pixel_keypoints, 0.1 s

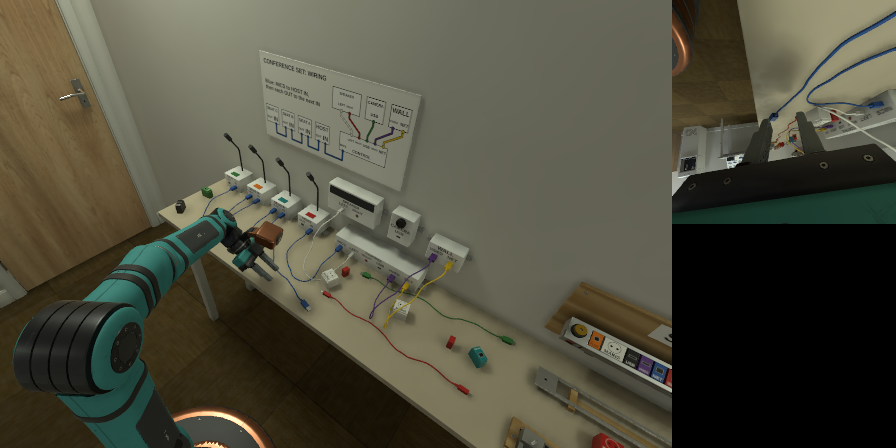R -209 157 1049, 66 69 30, 32 -62 72, 35. Base. Camera 880, 5 -76 -65

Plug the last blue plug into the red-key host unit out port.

R426538494444590481455574479 B500500500
